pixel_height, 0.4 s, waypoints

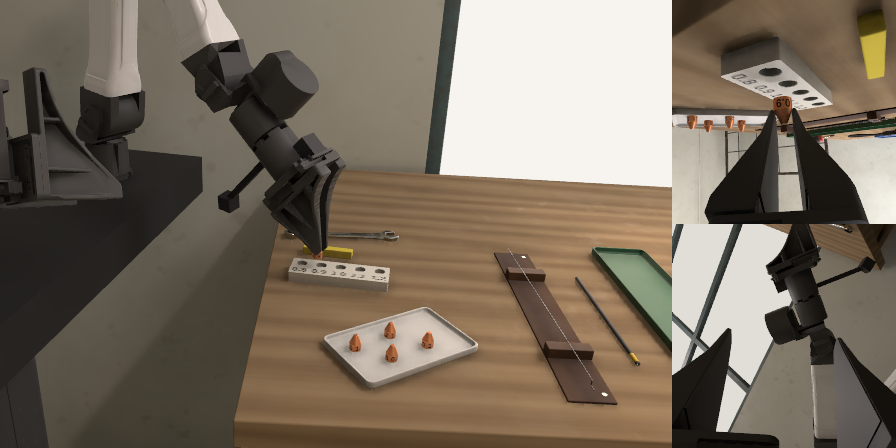R -211 215 538, 65 20 73, -74 34 57, 75. L -5 358 766, 64 68 -36, 49 0 87, 12. Camera 403, 2 39 92, 100 -6 0

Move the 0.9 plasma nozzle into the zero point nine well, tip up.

L318249036500499501499
